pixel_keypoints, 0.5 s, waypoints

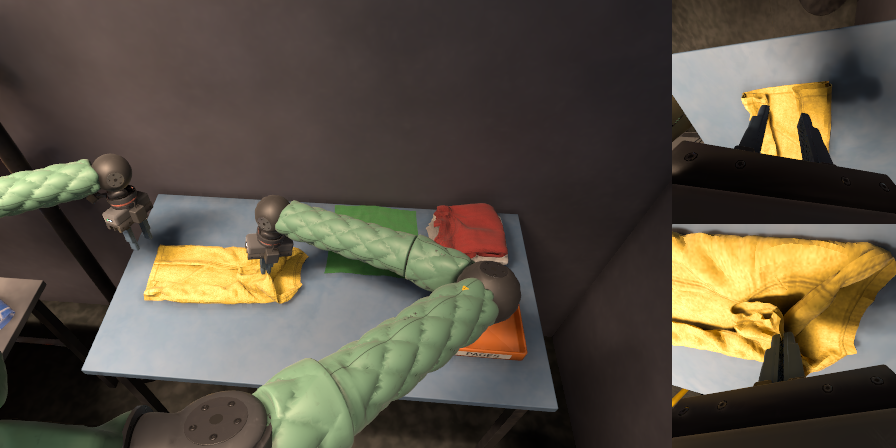R -185 118 1247, -20 68 71, 94 -7 33, 3. L -510 42 1241, 8 78 62, 43 -58 69, 36. Base. Camera 1097, -1 -63 -77

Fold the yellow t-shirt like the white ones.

R451512529430555516442555522 L290467500 B500500500
